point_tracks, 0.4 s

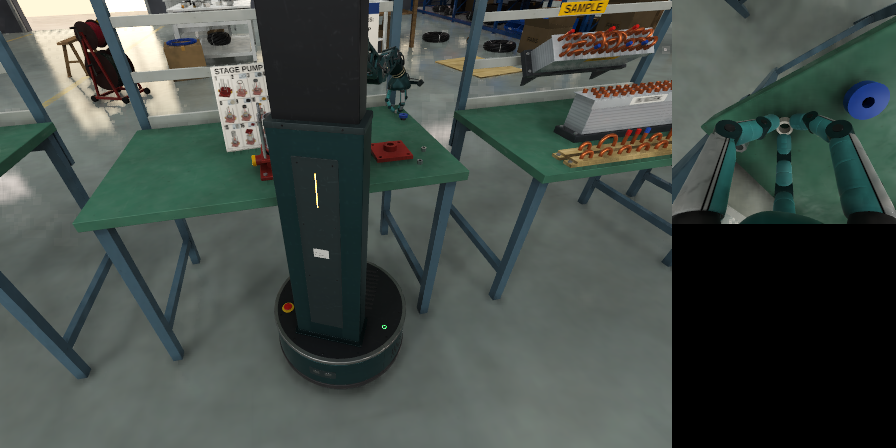R 280 -524 1524, 3 78 62, -73 45 -52, 16, tips 0 -15 152, 14 8 151, -14 8 151. Base. Camera 1328, -3 -79 -62
0: (398.4, 80.9, 1.449)
1: (398.7, 107.3, 1.533)
2: (393.7, 109.4, 1.515)
3: (0.000, -0.015, 0.152)
4: (0.014, 0.008, 0.151)
5: (-0.014, 0.008, 0.151)
base: (0.000, 0.000, 0.000)

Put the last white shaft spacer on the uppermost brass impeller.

0: (398.8, 77.0, 1.439)
1: (397.9, 104.2, 1.519)
2: (395.0, 105.4, 1.508)
3: (0.000, -0.010, 0.150)
4: (0.008, 0.004, 0.148)
5: (-0.008, 0.004, 0.148)
